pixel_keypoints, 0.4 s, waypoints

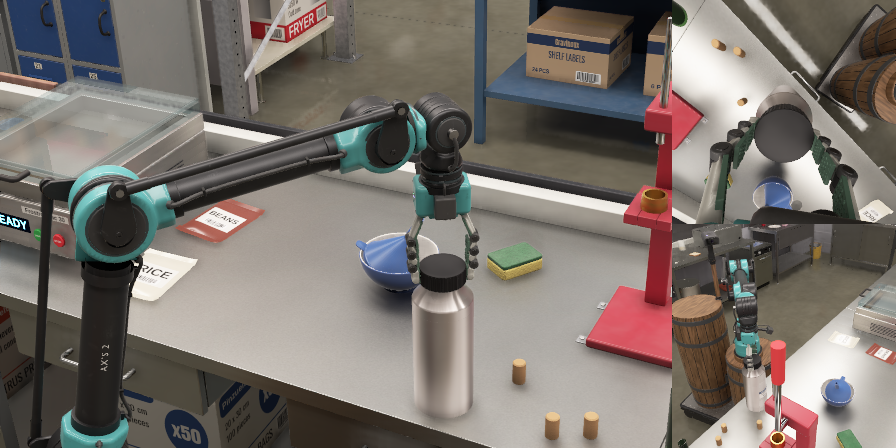R 169 73 1776, 6 87 49, -100 7 -1, 72. Camera 1204, -6 -87 -49

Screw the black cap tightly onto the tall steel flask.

R604475503629575499580572507
